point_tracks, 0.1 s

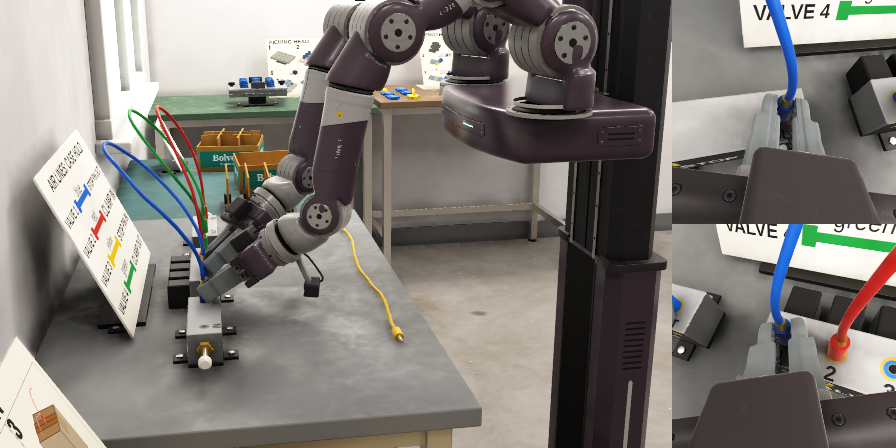R -212 65 1442, -67 69 -29, -57 -22 79, 13. L -193 100 1315, -80 52 30, 17 -29 94, 12. Base. Camera 532, -1 -96 -28
0: (258.2, 213.0, 1.477)
1: (213.2, 264.2, 1.429)
2: (204.5, 259.2, 1.455)
10: (270.1, 248.2, 1.279)
11: (212.8, 284.5, 1.331)
12: (206.2, 292.1, 1.300)
base: (0.000, 0.000, 0.000)

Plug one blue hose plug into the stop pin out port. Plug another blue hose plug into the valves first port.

0: (258.3, 212.5, 1.477)
1: (215.6, 265.1, 1.424)
2: (203.1, 258.2, 1.461)
10: (270.1, 248.6, 1.278)
11: (214.5, 283.2, 1.337)
12: (204.8, 294.0, 1.293)
